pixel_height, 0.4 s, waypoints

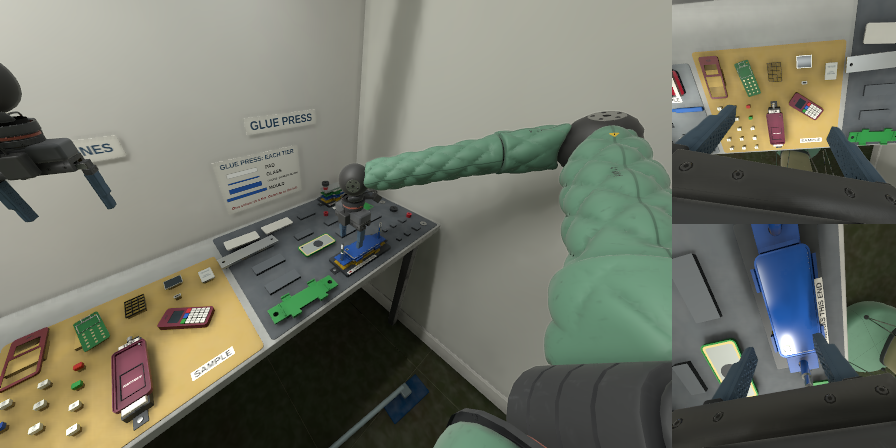R 51 470 571, 0 100 0, 64 0 -77, 68. L -511 228 368, 0 100 0, 92 0 38, 110. Base. Camera 551, 0 58 81, 100 0 0

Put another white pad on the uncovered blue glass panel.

R326225096500500500494 L069207322500500500500 B500500500
